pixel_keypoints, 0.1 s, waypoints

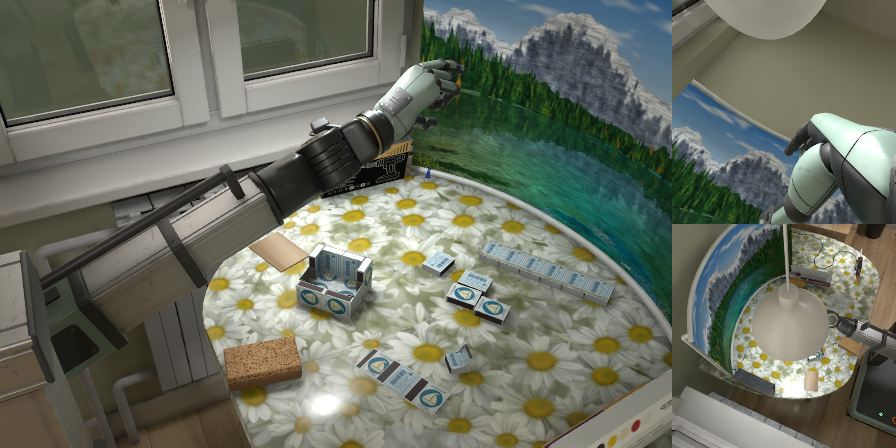R 167 -197 955, 71 -6 70, 39 -80 -46, 52, tips 15 1 125, 15 92 126, 6 44 74, -10 40 66. Camera 1492, -1 -80 -60

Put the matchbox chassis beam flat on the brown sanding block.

R579305515615363506635303522t500500500m500500500r499500500
